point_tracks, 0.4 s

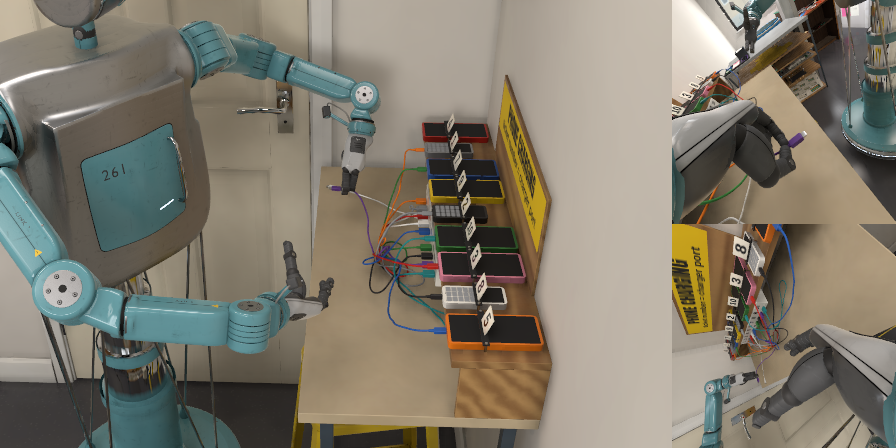R -50 76 1442, 7 -72 69, 58 59 56, 96, tips 15 -12 123, 21 106 124, 4 106 125. L 20 -74 1873, -18 81 55, 0 -56 83, 0, tips 17 -38 106, 19 -52 108, 6 -45 62. Base. Camera 1072, 0 -83 -56
0: (300.7, 319.2, 1.359)
1: (287.3, 246.8, 1.410)
2: (326.2, 283.5, 1.474)
3: (0.015, -0.012, 0.123)
4: (0.021, 0.106, 0.124)
5: (0.004, 0.106, 0.125)
10: (353.2, 146.4, 1.807)
11: (343.4, 188.9, 1.881)
12: (343.5, 193.4, 1.865)
13: (0.017, -0.038, 0.106)
14: (0.019, -0.052, 0.108)
15: (0.006, -0.045, 0.062)
base: (0.000, 0.000, 0.000)

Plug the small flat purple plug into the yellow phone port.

0: (300.7, 319.2, 1.359)
1: (287.4, 246.8, 1.410)
2: (326.3, 283.5, 1.474)
10: (360.1, 138.2, 1.793)
11: (348.7, 184.3, 1.857)
12: (353.1, 188.2, 1.842)
13: (0.020, -0.056, 0.096)
14: (0.023, -0.035, 0.095)
15: (0.006, -0.045, 0.063)
